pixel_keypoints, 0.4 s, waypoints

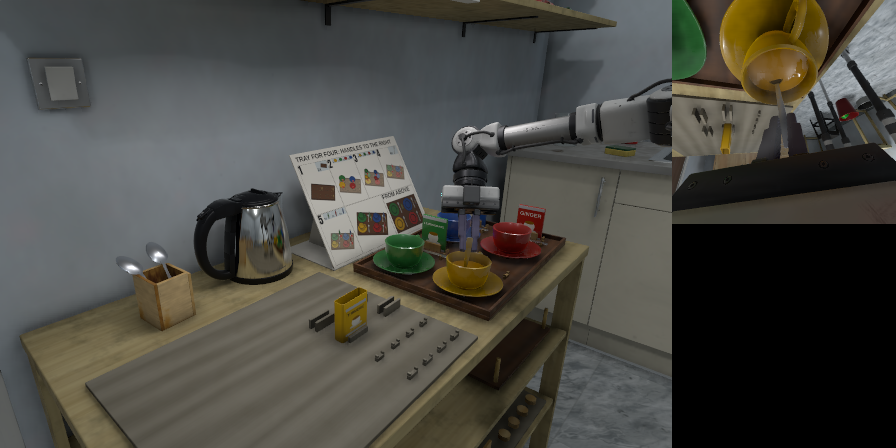R 268 44 876, -10 96 -25, 98 5 -19, 10. Base. Camera 461, -1 -94 -34

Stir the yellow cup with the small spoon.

R644446510638527509647528512 B500500500
